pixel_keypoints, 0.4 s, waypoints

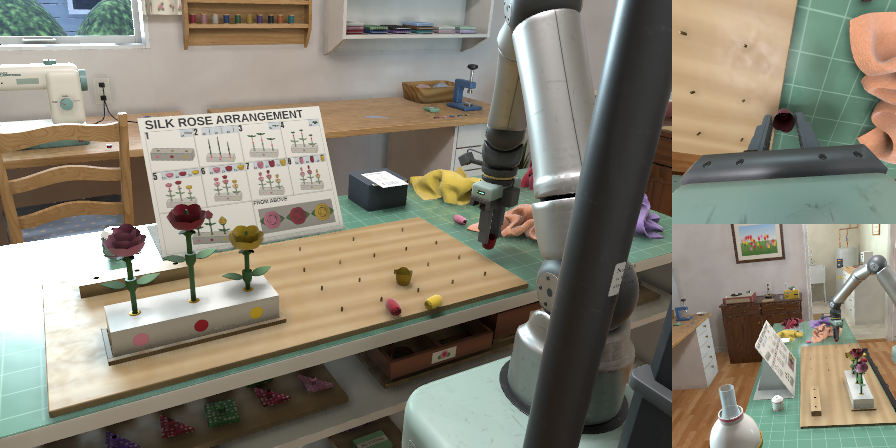R 324 22 1173, -3 92 39, 74 -24 63, 33. Camera 526, 3 -92 -39

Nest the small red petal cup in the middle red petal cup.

R609396418597489420609480422
